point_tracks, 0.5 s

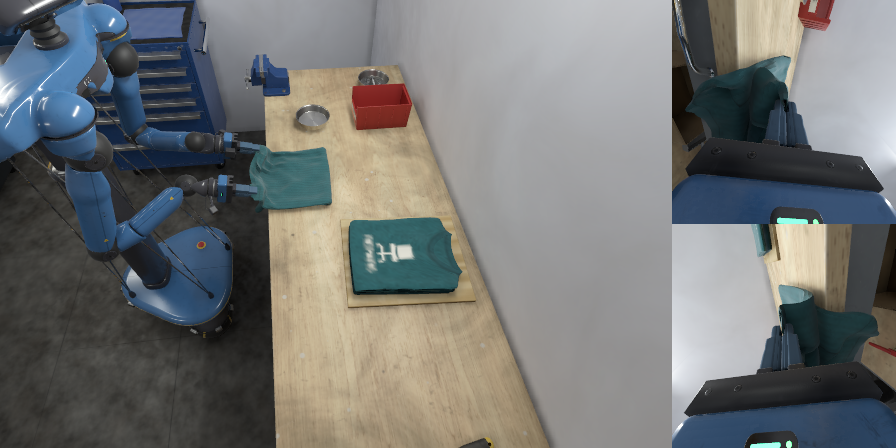R -292 -115 1340, 96 7 28, -26 59 76, 4. L -310 -291 1467, 96 6 28, 26 -58 -77, 5. Base. Camera 1991, 3 -58 -81
0: (217.5, 187.6, 1.306)
1: (253.1, 188.5, 1.330)
2: (252.5, 192.9, 1.349)
10: (223.2, 144.6, 1.434)
11: (255.6, 145.9, 1.457)
12: (255.0, 150.6, 1.476)
base: (0.000, 0.000, 0.000)

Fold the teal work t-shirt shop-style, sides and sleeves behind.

0: (225.6, 175.9, 1.270)
1: (261.6, 180.2, 1.307)
2: (260.3, 184.0, 1.321)
10: (230.5, 132.9, 1.397)
11: (263.3, 137.7, 1.433)
12: (262.1, 141.6, 1.448)
